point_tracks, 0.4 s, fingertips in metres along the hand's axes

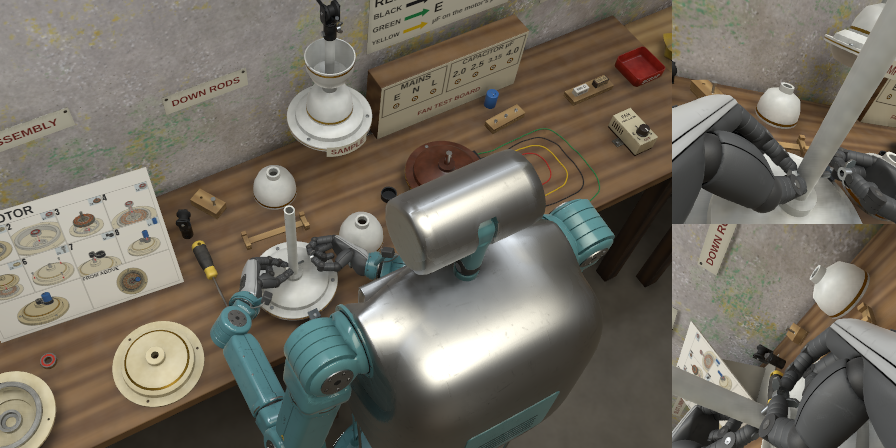R -63 78 1725, -92 24 -30, -39 -65 66, 2, tips 19 34 106, 19 57 108, 6 45 63. L -112 101 1709, 75 -11 65, 51 73 -46, 0, tips 16 -37 124, 16 -57 125, 7 -45 63. Base. Camera 2452, 1 -53 -84
0: (355.6, 244.0, 1.762)
1: (308.5, 260.9, 1.718)
2: (305.0, 254.2, 1.733)
3 thumb: (0.019, 0.034, 0.106)
4 index: (0.019, 0.057, 0.108)
5 middle: (0.006, 0.045, 0.063)
10: (239.8, 276.7, 1.630)
11: (286.6, 271.6, 1.704)
12: (282.3, 264.8, 1.714)
13 thumb: (0.016, -0.037, 0.124)
14 index: (0.016, -0.057, 0.125)
15 middle: (0.007, -0.045, 0.063)
base: (0.000, 0.000, 0.000)

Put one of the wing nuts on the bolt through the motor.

0: (355.6, 244.0, 1.762)
1: (308.4, 260.7, 1.719)
2: (305.1, 254.5, 1.732)
3 thumb: (0.019, 0.037, 0.105)
4 index: (0.020, 0.052, 0.105)
10: (241.5, 276.0, 1.631)
11: (288.3, 270.9, 1.705)
12: (283.9, 264.1, 1.714)
13 thumb: (0.016, -0.050, 0.119)
14 index: (0.018, -0.045, 0.120)
